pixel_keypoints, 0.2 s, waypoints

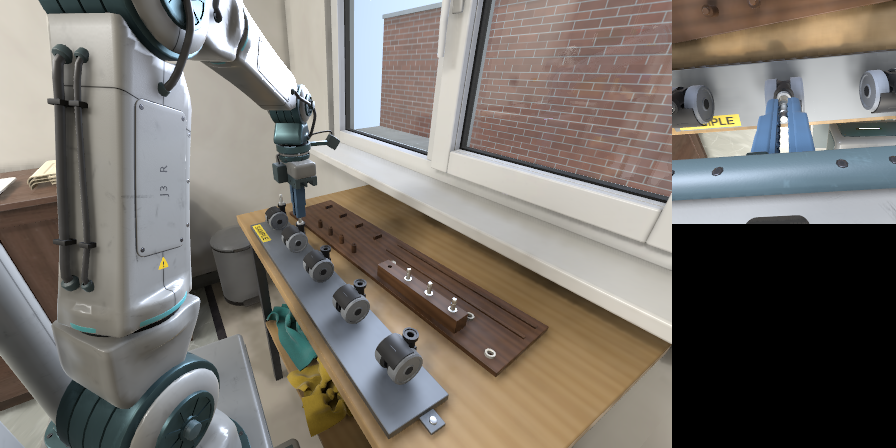R -83 -30 690, 2 88 47, 49 40 -78, 7. Camera 407, -3 -88 -47

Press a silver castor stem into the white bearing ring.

R459412513461486508465491516
